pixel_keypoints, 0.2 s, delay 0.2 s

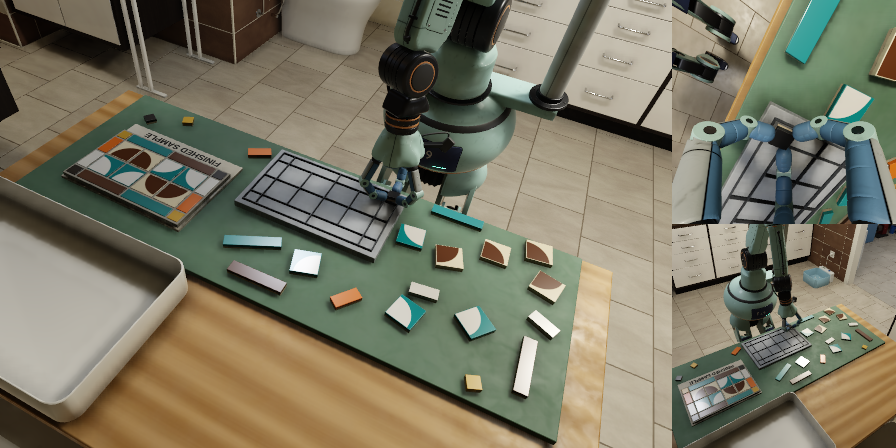R 109 -47 938, -3 80 60, -40 54 -74, 22, tips 0 -19 131, 17 9 131, -17 9 131. Base. Camera 1516, 9 -69 -72

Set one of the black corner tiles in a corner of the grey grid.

R565386490557456497552468510t500506497i490495494m510495494 B500500500
